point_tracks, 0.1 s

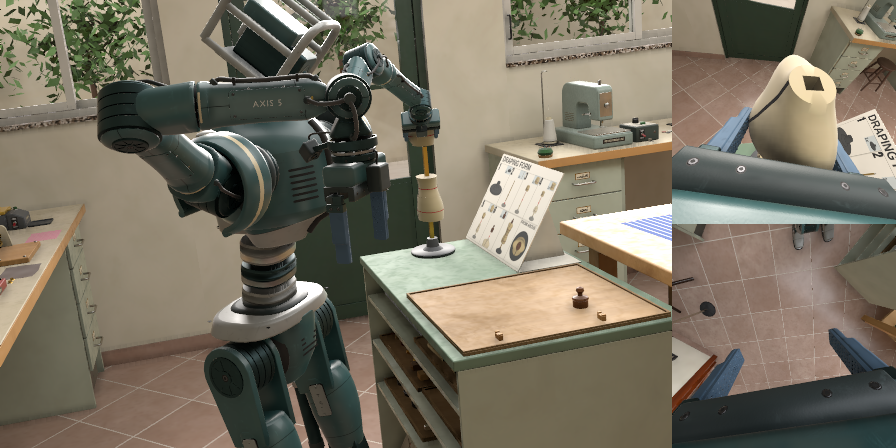R 39 26 1133, 11 97 24, 47 -26 84, 110. L 259 -270 2416, 11 34 93, 99 -10 -8, 79. Base. Camera 714, -11 -97 -24
0: (353.4, 158.9, 1.104)
1: (341.3, 254.8, 1.078)
2: (381.4, 229.3, 1.187)
10: (419.4, 116.0, 2.304)
11: (436.2, 132.6, 2.412)
12: (403.7, 136.2, 2.420)
base: (0.000, 0.000, 0.000)

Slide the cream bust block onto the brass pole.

0: (353.4, 159.0, 1.104)
1: (341.2, 254.9, 1.078)
2: (381.3, 229.4, 1.187)
10: (420.1, 123.2, 2.309)
11: (435.1, 139.6, 2.417)
12: (405.9, 142.8, 2.425)
